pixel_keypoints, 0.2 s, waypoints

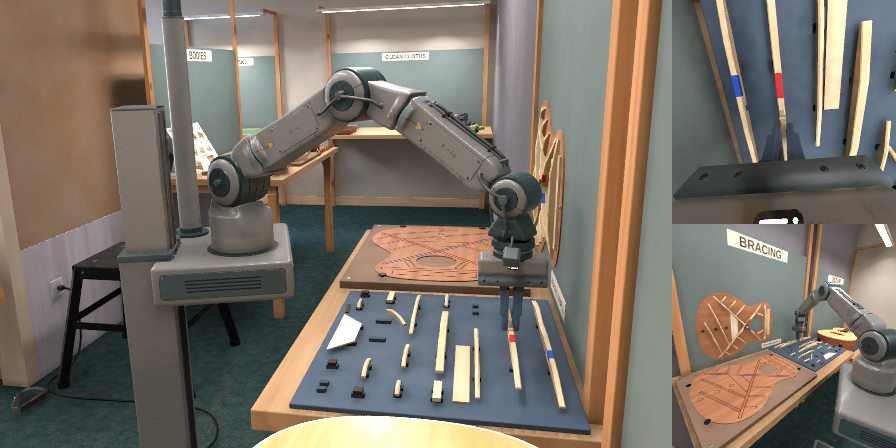R 300 170 1062, 4 97 24, -98 -2 21, 7. Base. Camera 482, -3 -97 -24

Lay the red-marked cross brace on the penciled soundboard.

R671518513674617514662616513 B500500501
